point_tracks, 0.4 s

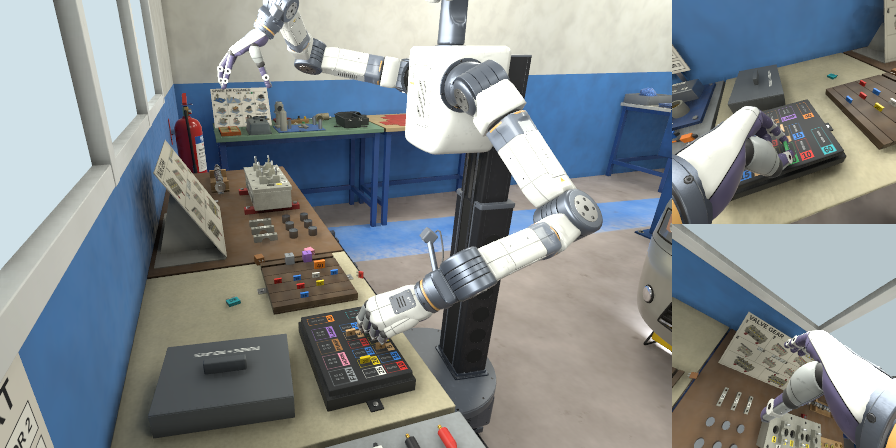R -241 -375 1114, 0 92 39, -98 8 -17, 96, tips 15 -12 123, 21 106 124, 4 106 125, -13 107 122, -28 104 102. L 71 199 804, -22 63 75, 94 -6 33, 3, tips 16 -37 123, 15 -64 125, 6 -45 63, -10 -43 56, -22 -42 51. Base. Camera 1352, 0 -92 -39
0: (241.1, 33.8, 1.067)
1: (267.1, 82.6, 1.124)
2: (222.9, 83.4, 1.104)
3: (0.015, -0.012, 0.123)
4: (0.021, 0.106, 0.124)
5: (0.004, 0.106, 0.125)
6: (-0.013, 0.107, 0.122)
7: (-0.028, 0.104, 0.102)
10: (392.1, 294.9, 0.714)
11: (377.3, 324.9, 0.808)
12: (366.6, 326.5, 0.800)
13: (0.016, -0.037, 0.123)
14: (0.015, -0.064, 0.125)
15: (0.006, -0.045, 0.063)
16: (-0.010, -0.043, 0.056)
17: (-0.022, -0.042, 0.051)
base: (0.000, 0.000, 0.000)

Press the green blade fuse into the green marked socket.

0: (241.1, 33.8, 1.067)
1: (267.0, 82.7, 1.123)
2: (222.8, 83.4, 1.103)
10: (391.9, 294.7, 0.714)
11: (376.6, 324.8, 0.807)
12: (367.2, 326.3, 0.801)
13: (0.017, -0.069, 0.106)
14: (0.025, -0.018, 0.097)
16: (-0.011, -0.043, 0.056)
17: (-0.021, -0.042, 0.051)
